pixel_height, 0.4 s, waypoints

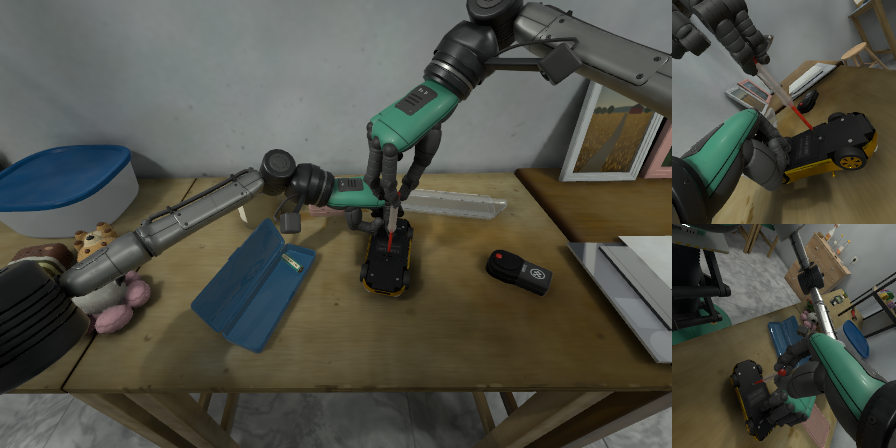R 79 241 330, -1 100 0, -91 -1 -41, 3, tips 15 39 124, 24 55 125, 7 57 125, -10 43 56, -22 42 51. L 86 367 386, 47 88 3, -88 47 -2, 0, tips 21 -44 80, 17 -50 125, 6 -44 74, -10 -40 66, -22 -38 60. Base. Head 5 25. Camera 418, -2 67 75, 100 2 0

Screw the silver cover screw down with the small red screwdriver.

R404193175499492508497t502511496i498494498m500495498r500499500l501499501 L388232050500500500500t500500500i500497500m500500500r500500500l500500500 B500500500 E499500
